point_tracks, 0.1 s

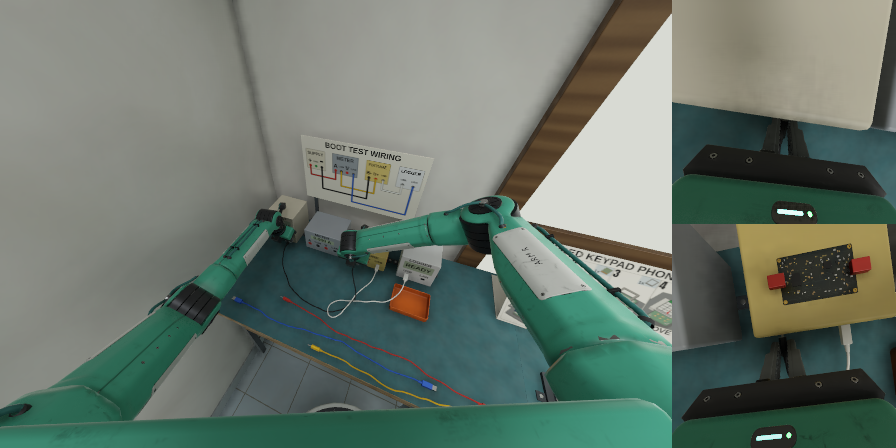R 78 149 896, 14 41 90, 93 26 -26, 11. L -208 67 985, 15 40 90, 92 27 -27, 12. Base. Camera 777, 0 -71 -70
0: (352.4, 251.3, 0.788)
1: (350.8, 259.0, 0.900)
2: (358.2, 261.3, 0.892)
10: (277.3, 227.9, 0.876)
11: (290.8, 239.3, 0.980)
12: (284.6, 237.2, 0.989)
base: (0.000, 0.000, 0.000)

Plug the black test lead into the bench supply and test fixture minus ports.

0: (353.3, 249.1, 0.798)
1: (353.1, 256.6, 0.910)
2: (357.8, 258.1, 0.904)
10: (278.3, 226.3, 0.881)
11: (290.8, 236.6, 0.989)
12: (286.9, 235.3, 0.994)
